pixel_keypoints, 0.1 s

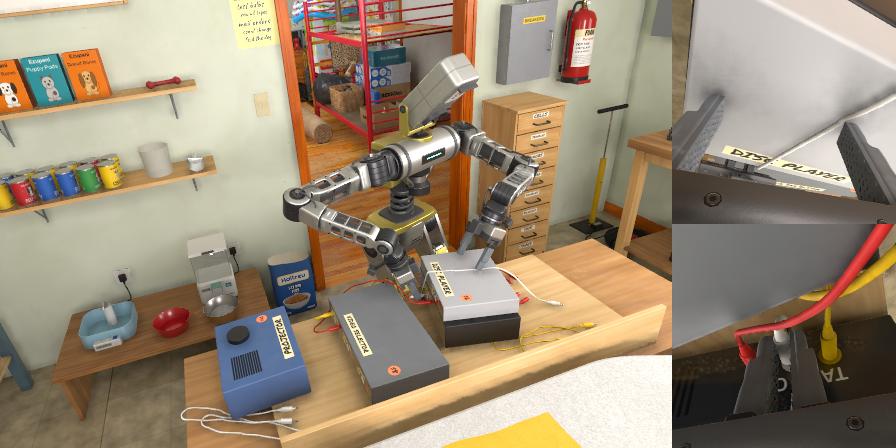R 242 209 1354, 48 77 43, -7 -46 89, 10. L 395 101 1323, -37 89 28, 29 40 -87, 87. Base. Camera 897, -10 -88 -47

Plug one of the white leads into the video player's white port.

R563562503581607507578601500 L652501503645570503623541507 B500500500
